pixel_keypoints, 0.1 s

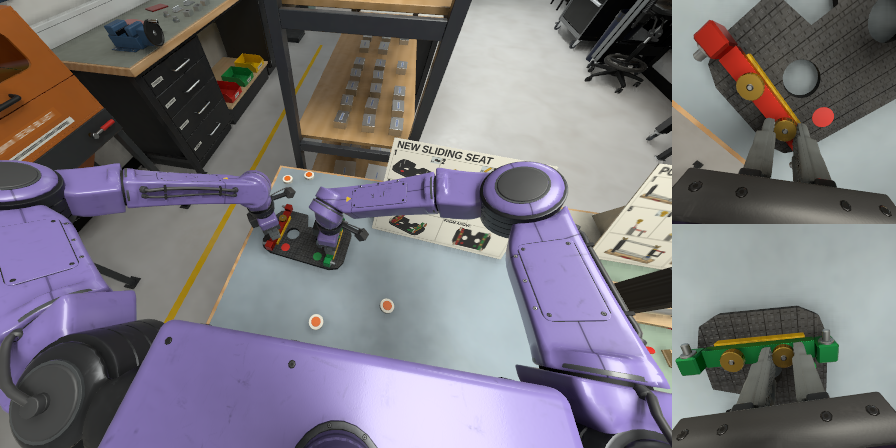R -15 69 689, 0 53 85, -21 83 -52, 24. L -200 25 717, 0 52 85, 46 76 -47, 23. Base. Head 9 58. Camera 675, 0 -53 -85

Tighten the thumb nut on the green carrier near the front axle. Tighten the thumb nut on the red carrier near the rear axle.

R493501499496520504492543495 L427479497440522491435500503 B500500500
